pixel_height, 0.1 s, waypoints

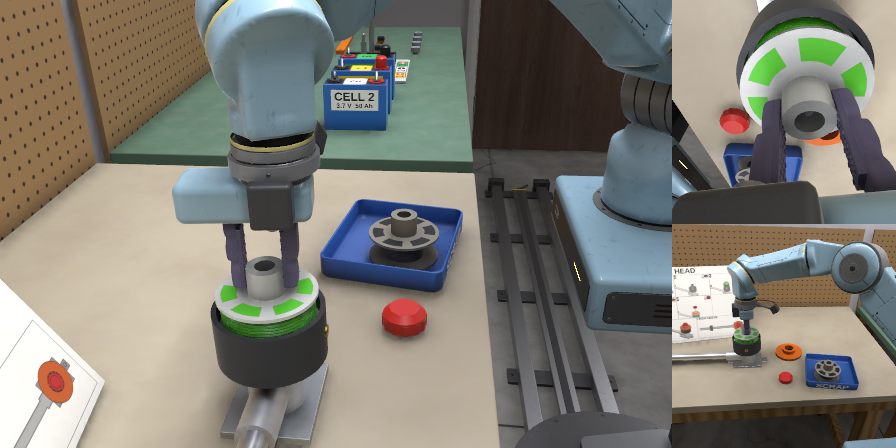R -53 283 461, 0 100 -2, -100 0 3, 30. Camera 426, -2 46 89, 100 3 0

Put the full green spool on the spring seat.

R283272140501500500470
